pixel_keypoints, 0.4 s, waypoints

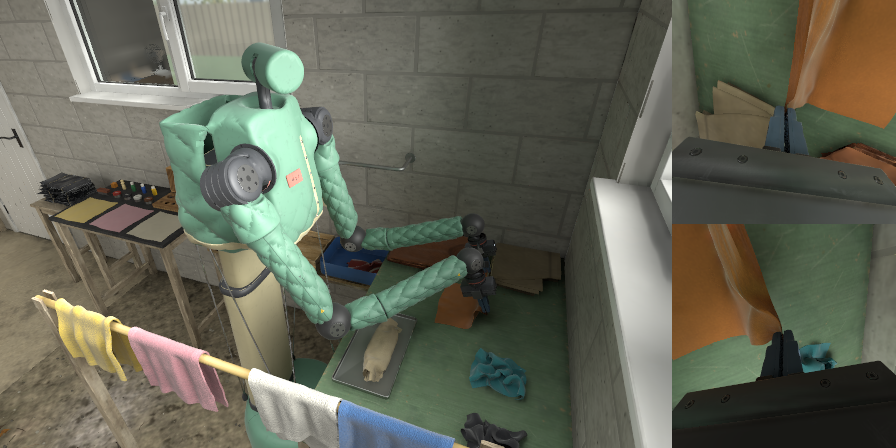R 533 299 1461, 40 84 36, 83 -16 -54, 2. L 604 180 1645, 39 85 35, -83 16 54, 3. Base. Camera 1974, -6 -85 -53

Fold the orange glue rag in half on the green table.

R623579512628619513637619510 L628524512632562514641560510 B500500500
